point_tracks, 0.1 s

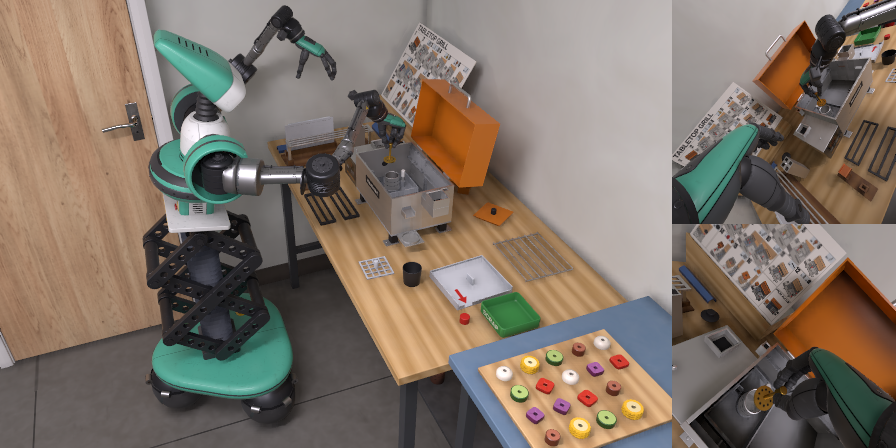R 179 -267 2140, 4 82 58, 83 -35 44, 4, tips 16 38 125, 24 56 125, 6 58 126, -10 42 56, -22 42 51. L -71 -507 2197, 3 81 58, -99 -6 13, 96, tips 15 12 123, 21 -106 124, 4 -106 125, -13 -107 122, -28 -104 102. Base. Camera 1265, -4 -81 -58
0: (389.2, 109.8, 2.071)
1: (385.9, 143.9, 2.135)
2: (391.7, 141.7, 2.146)
3: (0.016, 0.038, 0.125)
4: (0.024, 0.056, 0.125)
5: (0.006, 0.058, 0.126)
6: (-0.010, 0.042, 0.056)
7: (-0.022, 0.042, 0.051)
10: (312.6, 40.6, 2.127)
11: (297.7, 74.4, 2.204)
12: (331.1, 75.3, 2.189)
13: (0.015, 0.012, 0.123)
14: (0.021, -0.106, 0.124)
15: (0.004, -0.106, 0.125)
16: (-0.013, -0.107, 0.122)
17: (-0.028, -0.104, 0.102)
base: (0.000, 0.000, 0.000)

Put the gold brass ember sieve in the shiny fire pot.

0: (389.9, 118.9, 2.091)
1: (387.3, 152.2, 2.157)
2: (392.0, 150.4, 2.166)
3: (0.016, 0.049, 0.121)
4: (0.023, 0.051, 0.123)
5: (0.006, 0.050, 0.122)
6: (-0.011, 0.043, 0.056)
7: (-0.021, 0.042, 0.051)
10: (312.6, 40.6, 2.126)
11: (297.7, 74.4, 2.204)
12: (331.1, 75.4, 2.189)
